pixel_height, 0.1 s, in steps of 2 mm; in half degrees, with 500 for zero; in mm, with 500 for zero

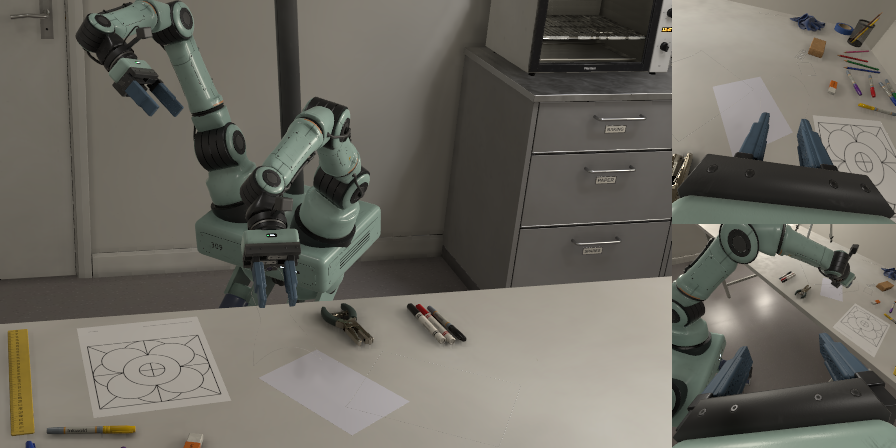R -313 649 2000, 71 55 -44, -35 -28 -90, 94. L -44 804 1495, 19 54 -82, -98 0 -22, 41. Camera 1826, 3 41 91, 100 -7 0

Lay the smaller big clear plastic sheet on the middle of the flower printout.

R162107588 L239297508498509500499
